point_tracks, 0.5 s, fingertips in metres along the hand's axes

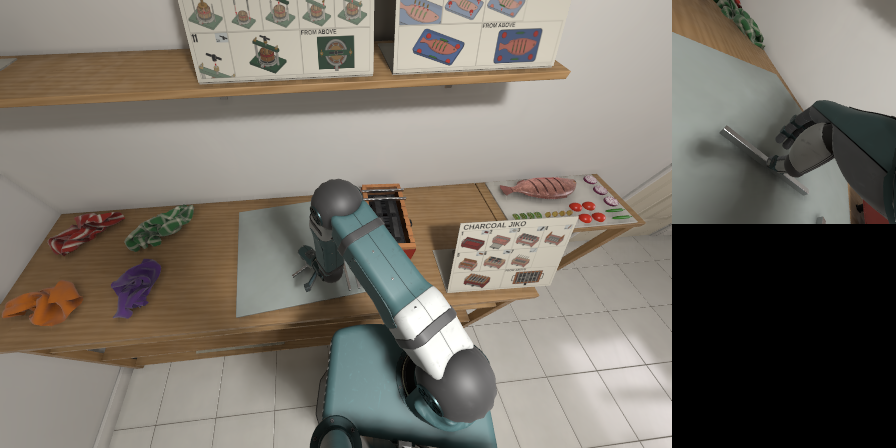R -115 147 989, -9 38 92, -59 -76 26, 23, tips 16 27 125, 21 65 125, 4 65 125. Base. Head 7 55. Camera 953, 0 -57 -82
0: (305.9, 251.5, 0.878)
1: (309.4, 264.1, 0.983)
2: (303.3, 255.4, 0.994)
3 thumb: (0.016, 0.027, 0.125)
4 index: (0.021, 0.065, 0.125)
5 middle: (0.004, 0.065, 0.125)
base: (0.000, 0.000, 0.000)
head: (0.120, 0.961)

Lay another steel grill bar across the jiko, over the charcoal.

0: (303.5, 244.1, 0.891)
1: (312.1, 261.2, 0.984)
2: (305.7, 253.8, 1.003)
3 thumb: (0.016, 0.027, 0.124)
4 index: (0.021, 0.066, 0.125)
